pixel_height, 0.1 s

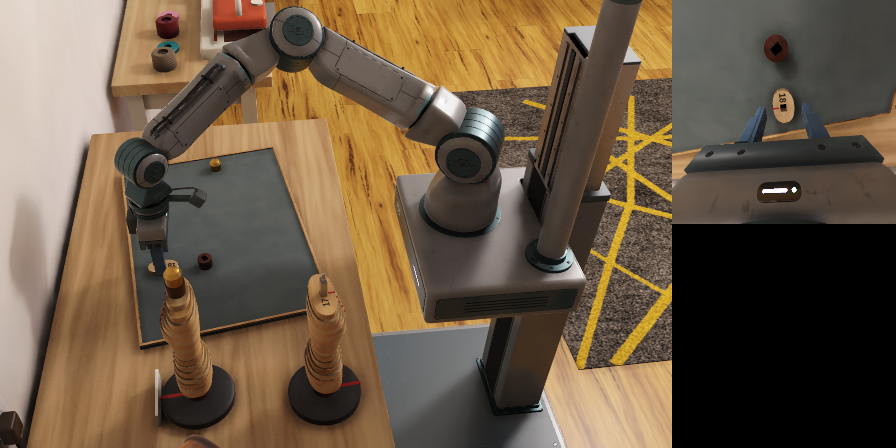R -326 971 969, 0 100 -1, 14 -1 -99, 51. Base. Camera 1014, 0 67 74, 100 -1 0

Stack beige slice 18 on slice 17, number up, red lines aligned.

R162262027500500500500 B500500500
